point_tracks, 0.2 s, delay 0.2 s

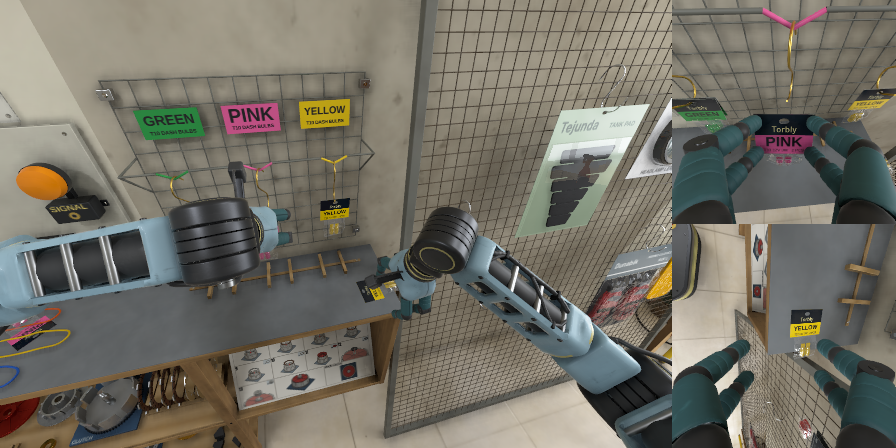R 123 136 531, -10 52 85, -30 -83 47, 66, tips 19 -41 131, 19 41 131, -19 41 131, -19 -41 131. L -136 7 455, -13 -3 99, 99 -9 12, 44, tips 18 30 131, 19 -30 131, -19 -30 131, -19 30 131. Base. Head 0 37. Camera 519, 0 -80 -61
0: (416.7, 267.5, 0.429)
1: (404.2, 310.3, 0.511)
2: (387.0, 270.2, 0.551)
3: (0.019, -0.041, 0.131)
4: (0.019, 0.041, 0.131)
5: (-0.019, 0.041, 0.131)
6: (-0.019, -0.041, 0.131)
10: (241.7, 231.3, 0.336)
11: (276.0, 225.1, 0.459)
12: (238.6, 228.5, 0.451)
13: (0.018, 0.030, 0.131)
14: (0.019, -0.030, 0.131)
15: (-0.019, -0.030, 0.131)
16: (-0.019, 0.030, 0.131)
base: (0.000, 0.000, 0.000)
head: (-0.001, 0.649)

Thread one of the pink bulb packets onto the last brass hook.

0: (416.7, 267.4, 0.429)
1: (404.3, 310.3, 0.511)
2: (387.1, 270.1, 0.551)
10: (241.9, 224.7, 0.339)
11: (272.0, 221.4, 0.461)
12: (243.6, 224.0, 0.455)
13: (0.019, 0.021, 0.129)
14: (0.019, -0.017, 0.128)
15: (-0.019, -0.017, 0.128)
16: (-0.019, 0.016, 0.128)
